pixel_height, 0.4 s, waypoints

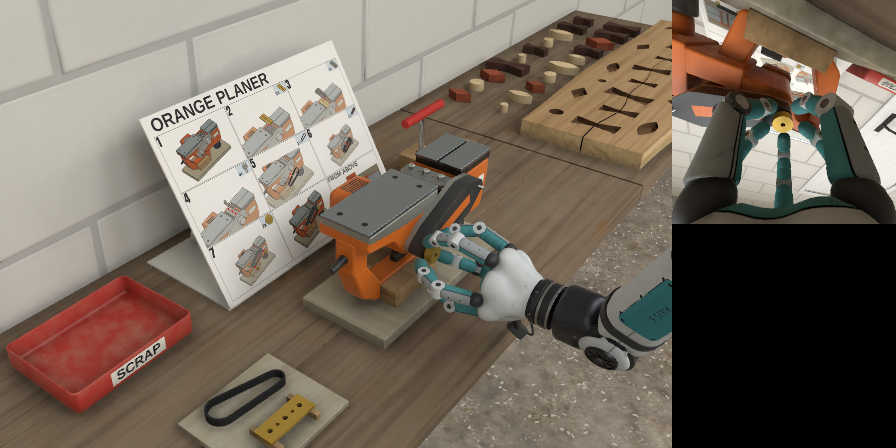R 134 586 823, -77 0 63, -53 -54 -65, 38, tips 0 -27 147, 26 -8 146, 16 22 146, -16 22 147, -26 -8 146. Base. Camera 698, 0 54 84, 100 0 0

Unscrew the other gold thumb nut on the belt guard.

R435255113501500499493t500505500i496501500m497497500r503496500l504501500 B500500500
